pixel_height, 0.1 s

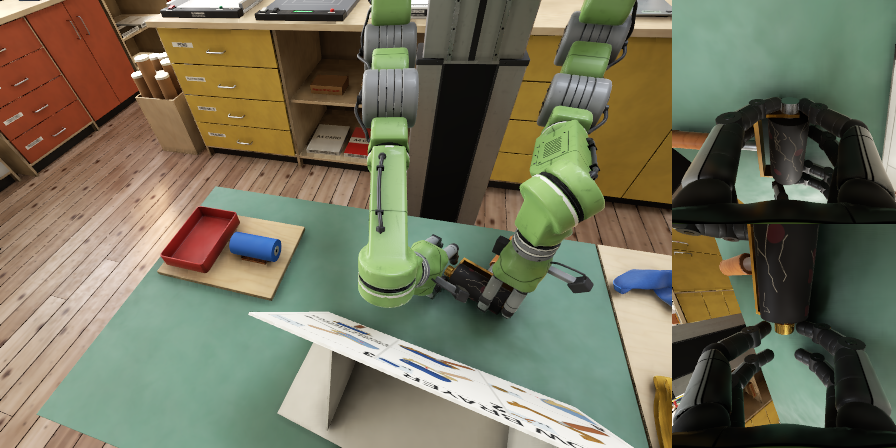R 165 573 401, 50 70 52, -45 72 -54, 27, tips 19 -21 147, 18 21 147, -18 20 146, -18 -21 146. L 265 570 321, 0 100 0, -70 0 -72, 16, tips 18 22 146, 18 -10 147, -18 -40 146, -18 36 146. Base. Camera 603, -6 73 68, 100 8 0

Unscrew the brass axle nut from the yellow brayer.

R438265030500500500501t500500500i500500500m500500500r500500500 L503297032501500500485t500489497i500516493m501520496r501481496 B500500500
